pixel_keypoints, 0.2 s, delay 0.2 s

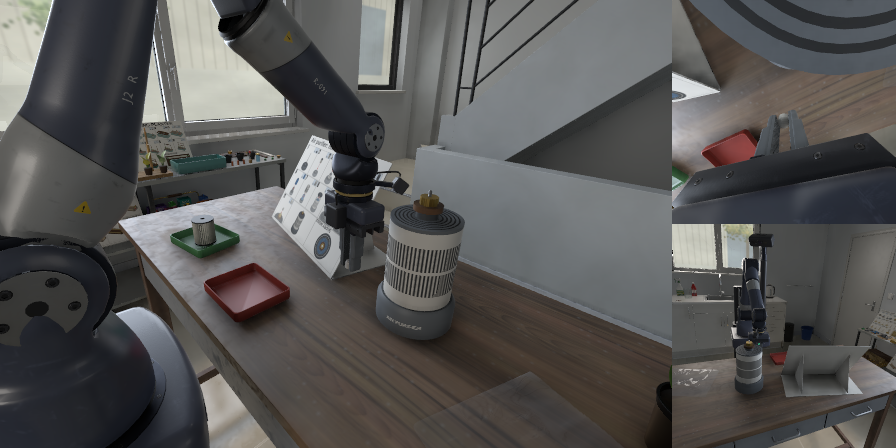R 26 67 607, -3 92 39, 56 34 -76, 16. Base. Camera 438, 3 -92 -40

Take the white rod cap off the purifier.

R511530580507608564512616586 B500500500
